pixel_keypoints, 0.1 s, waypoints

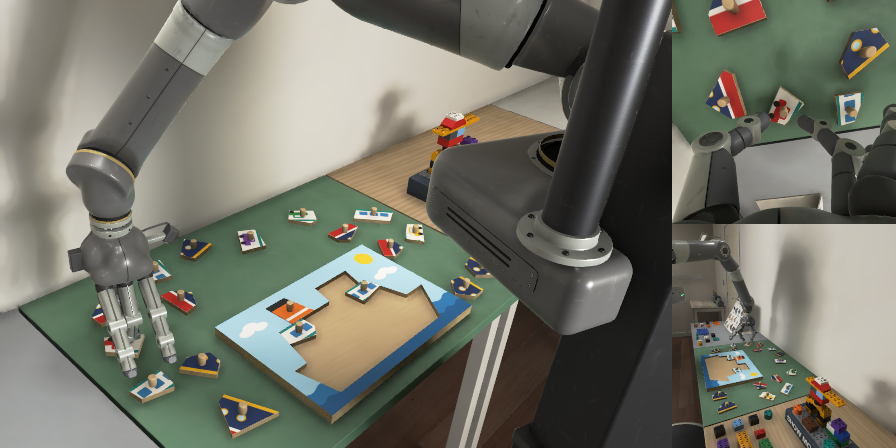R -344 156 1081, -8 85 52, 57 47 -68, 37, tips 0 -31 176, 30 125 157, 0 29 178, -30 125 157. Base. Camera 782, 9 -85 -52

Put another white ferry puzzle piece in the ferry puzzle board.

R281553502281631500292659503t500502500i500500501m500498500r500500501 B500500500
